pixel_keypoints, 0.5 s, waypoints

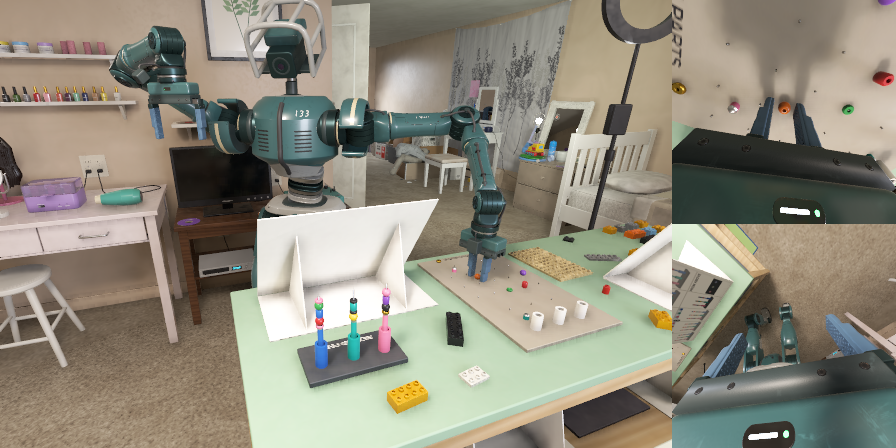R -390 -225 903, 1 94 35, -98 -7 21, 110. L 394 140 1001, 1 94 35, 56 29 -78, 28. Base. Camera 504, -1 -94 -35

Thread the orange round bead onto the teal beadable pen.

L645512499643574510636570488 B500500500
